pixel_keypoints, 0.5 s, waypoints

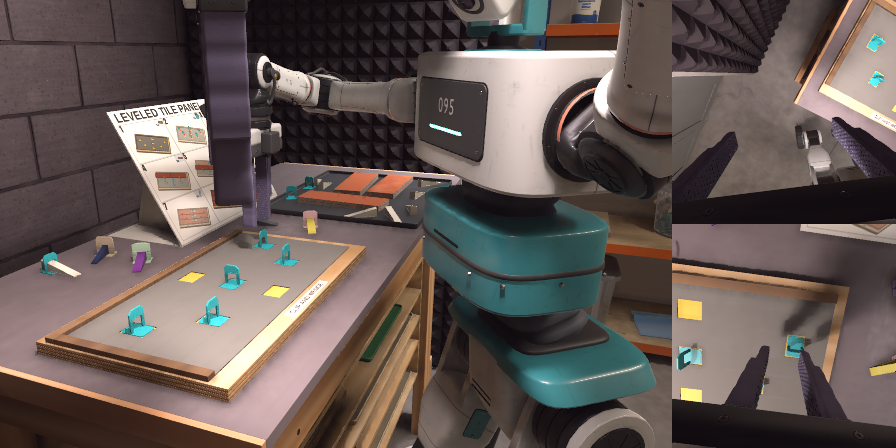R -147 -14 995, 0 95 30, 38 -28 88, 40. L -84 -45 416, 0 95 31, -24 -30 92, 128. Base. Camera 1277, -1 -95 -31

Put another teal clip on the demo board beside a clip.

R442368672437454671450445663 L380164500387388500398445500 B500500500
